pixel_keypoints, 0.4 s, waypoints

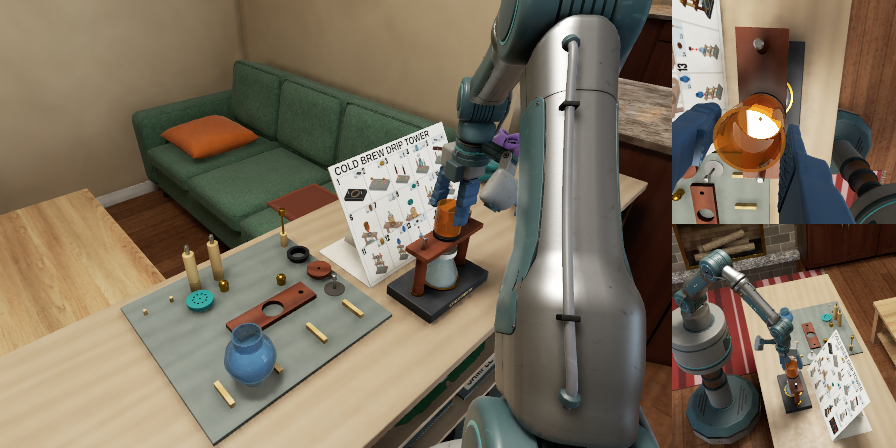R 254 -12 905, -1 83 56, 45 50 -74, 59. Base. Camera 713, 0 -83 -56

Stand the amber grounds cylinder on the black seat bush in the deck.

R631417505611482501633507509 B500500500
